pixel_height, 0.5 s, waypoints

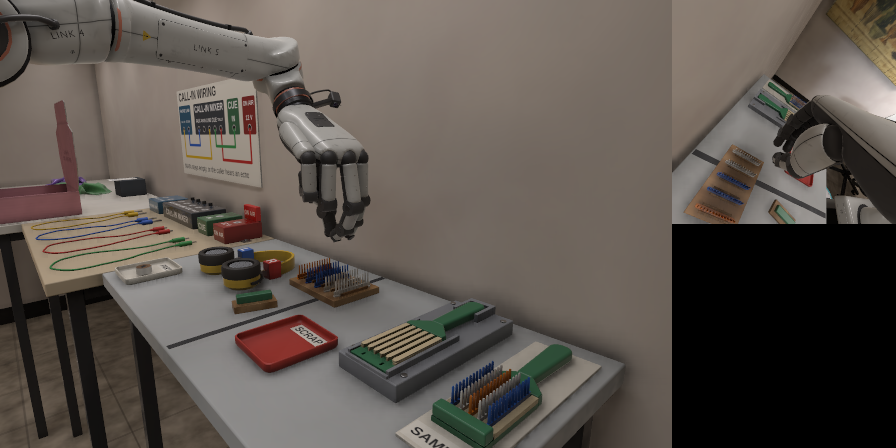R -2 151 656, 0 100 0, 61 0 -79, 9, tips 21 51 177, 33 82 178, 9 82 178, -14 57 93, -30 56 84. Camera 285, 0 22 98, 100 2 0

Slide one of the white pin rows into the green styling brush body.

R340255079500500500499t499500500i500500500m500500500r500500499l501500500
